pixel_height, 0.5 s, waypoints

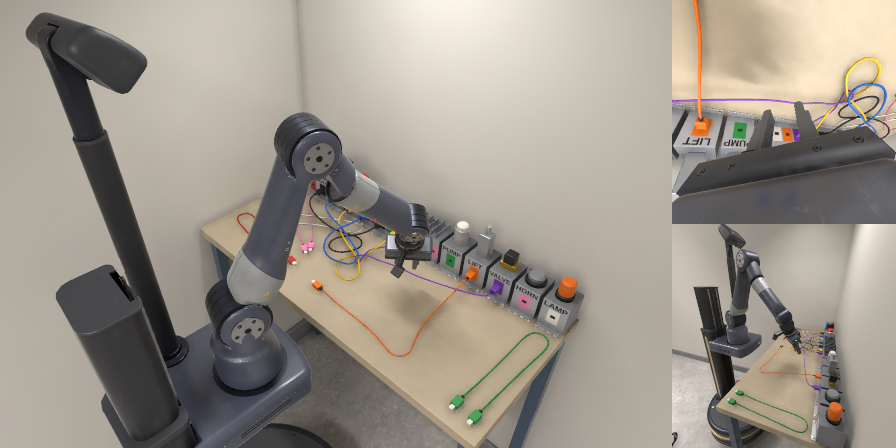R 160 843 942, 5 91 41, -99 0 12, 32. Base. Camera 939, -2 60 80, 100 3 0

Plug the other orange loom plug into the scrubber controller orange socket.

R340267082500429501500 B500500500
